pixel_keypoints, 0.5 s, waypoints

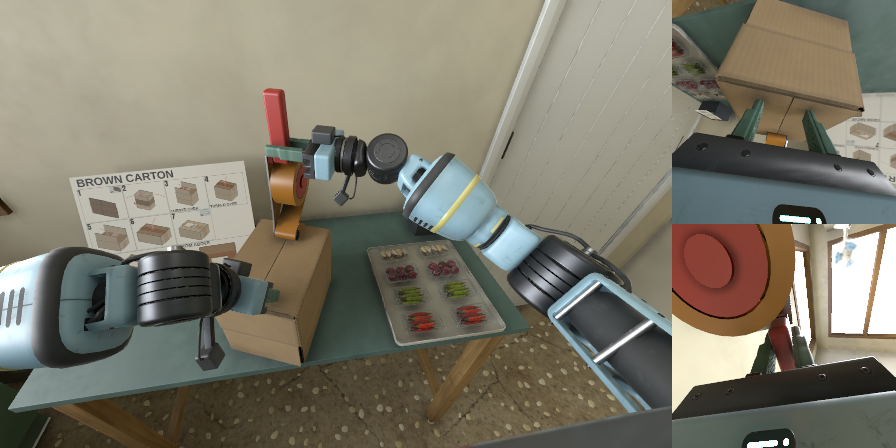R -114 -145 523, -97 -16 18, -24 65 -73, 22. L -142 122 501, 15 25 96, -97 -15 20, 56. Base. Head -9 40. Camera 620, 0 -77 -64

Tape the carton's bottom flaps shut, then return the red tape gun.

R495412442432397431428405460 L358556519404569498416581499 B500500500
